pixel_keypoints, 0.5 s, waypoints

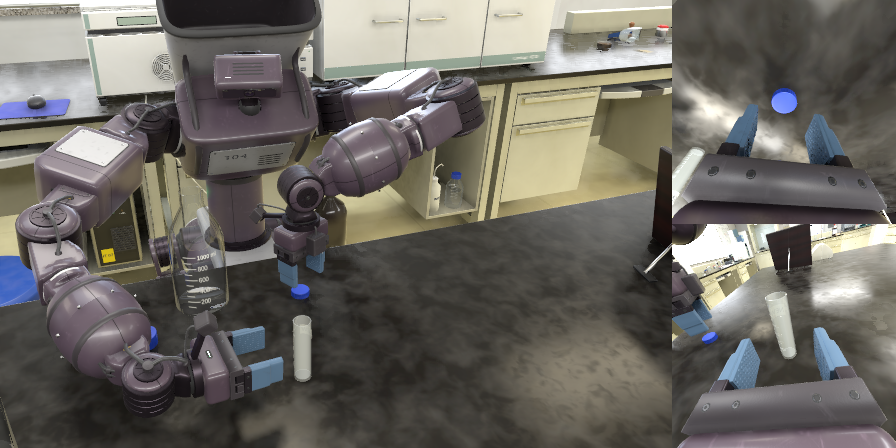R -108 199 906, 89 -16 42, 44 44 -78, 68. L -65 90 1137, -1 88 47, 66 -35 66, 60. Camera 683, 2 -88 -48

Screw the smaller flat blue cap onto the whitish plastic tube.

R389714536451661533473712536 L462513519477580517448606518
